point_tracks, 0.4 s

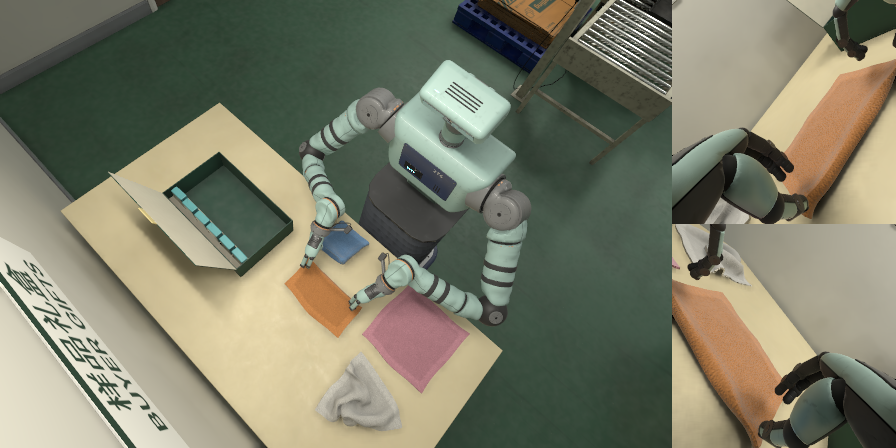R -83 120 1260, -17 54 82, -47 69 -55, 30, tips 12 18 104, 18 61 105, 3 61 105. L 70 247 1215, -23 49 84, 81 -38 44, 26, tips 12 -21 105, 18 -59 105, 4 -59 105. Base. Camera 1257, 7 -41 -91
0: (314.6, 241.3, 1.162)
1: (313.7, 253.9, 1.274)
2: (306.0, 265.2, 1.247)
3: (0.012, 0.018, 0.104)
4: (0.018, 0.061, 0.105)
5: (0.003, 0.061, 0.105)
10: (368.5, 287.8, 1.114)
11: (362.8, 297.6, 1.225)
12: (351.4, 304.4, 1.205)
13: (0.012, -0.021, 0.105)
14: (0.018, -0.059, 0.105)
15: (0.004, -0.059, 0.105)
base: (0.000, 0.000, 0.000)

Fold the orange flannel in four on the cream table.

0: (309.4, 247.0, 1.145)
1: (309.6, 256.4, 1.262)
2: (304.3, 272.0, 1.231)
3: (0.012, 0.014, 0.104)
4: (0.018, 0.064, 0.105)
5: (0.003, 0.064, 0.105)
10: (364.7, 287.7, 1.105)
11: (362.0, 296.7, 1.219)
12: (346.5, 301.3, 1.201)
13: (0.013, -0.018, 0.105)
14: (0.018, -0.061, 0.105)
15: (0.003, -0.061, 0.105)
